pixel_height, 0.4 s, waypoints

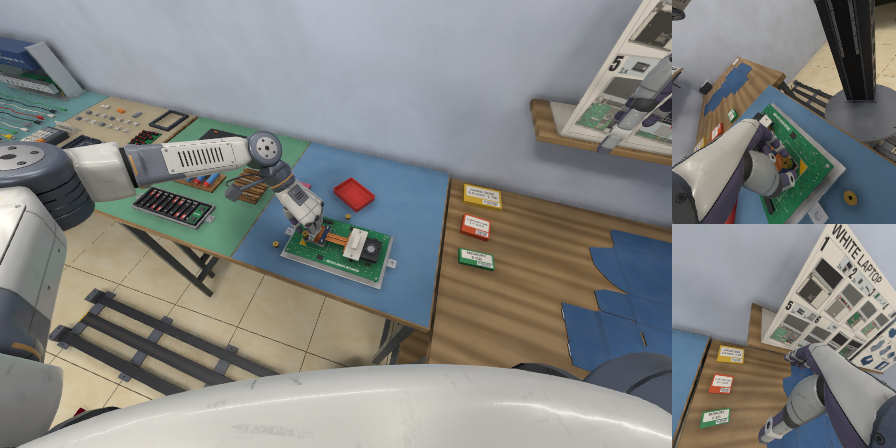R 416 208 325, 0 100 0, 73 0 68, 96, tips 15 -12 123, 21 106 124, 4 106 125, -13 107 122, -28 104 102. L -79 515 347, 0 100 0, -82 0 58, 11, tips 15 -29 124, 15 -65 125, 6 -43 74, -10 -40 66, -22 -39 59. Base. Head -5 54. Camera 575, 0 81 59, 100 0 0

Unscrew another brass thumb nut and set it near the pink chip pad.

R618128366 L304232059500618501499t500500500i500500500m500500500r500500500l500500500 B500500500
